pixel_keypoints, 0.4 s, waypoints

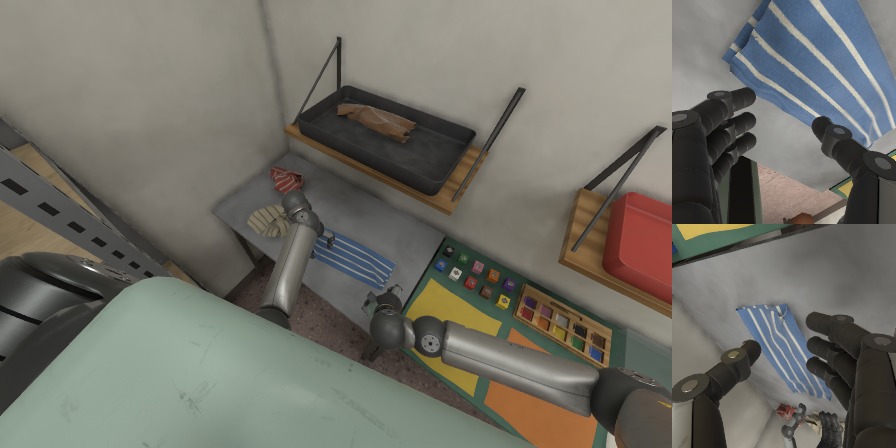R 141 223 729, 15 3 99, -69 71 8, 40, tips 0 -30 145, 23 27 147, 0 28 146, -23 28 147. L -57 85 866, 26 62 74, 96 -27 -11, 49, tips 0 34 145, 23 -33 147, 0 -33 147, -23 -33 147. Base. Head 23 54. Camera 829, 0 -58 -81

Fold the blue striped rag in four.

R560631435564600446545622446t500499499i500500500m500501500r500500500 L502508509514541508493534521t500500500i500500500m500500500r500500500 B500500500 E499500
